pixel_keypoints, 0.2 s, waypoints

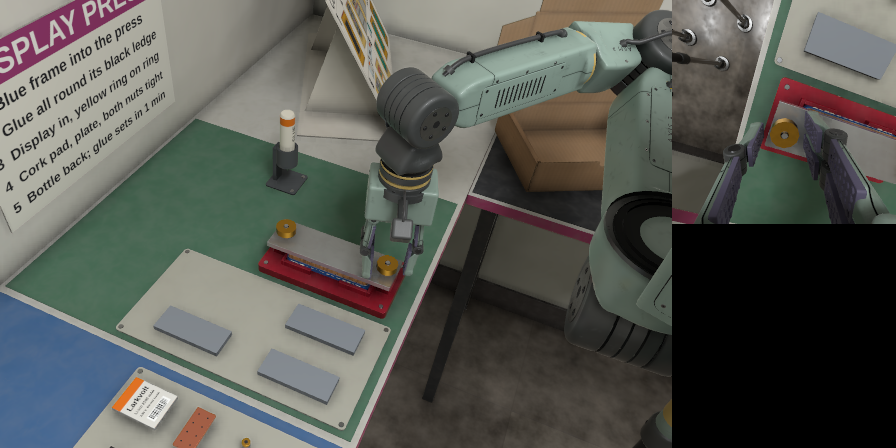R 73 50 826, -7 72 69, -99 -11 2, 43. Base. Camera 661, 6 -72 -69

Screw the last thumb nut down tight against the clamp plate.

R568439484592546485519534487 B500500500
